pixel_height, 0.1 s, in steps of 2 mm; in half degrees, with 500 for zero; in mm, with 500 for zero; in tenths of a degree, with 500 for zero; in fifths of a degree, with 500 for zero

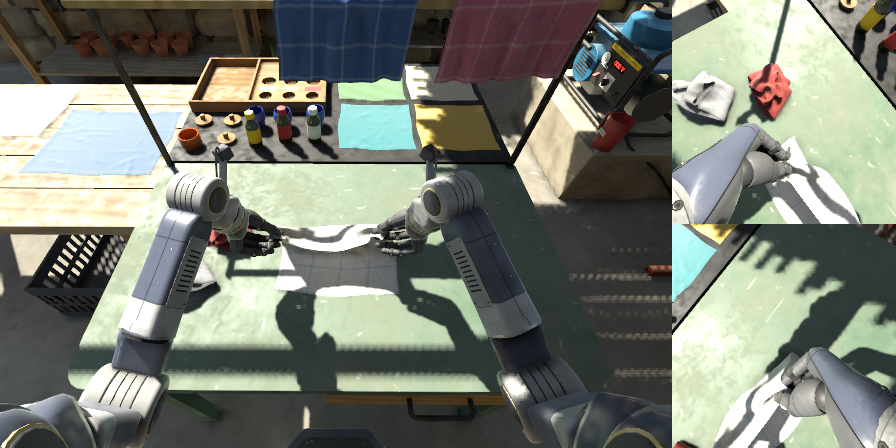R 92 569 422, -74 63 22, 67 70 24, 0, tips 16 42 124, 22 51 126, 6 46 125, -13 47 122, -28 49 109. L -126 570 422, 75 63 21, 67 -70 -25, 0, tips 14 -47 124, 22 -54 127, 3 -51 126, -13 -47 121, -28 -49 109. Base. Head 0 52. Camera 1494, 0 79 61, 100 0 0

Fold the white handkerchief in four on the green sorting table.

R378232458497500500500t505534481i497479490m499491495r500500500l500501500 L277233457496500500500t505464481i497522489m502512494r500500500l500499500 B500500500
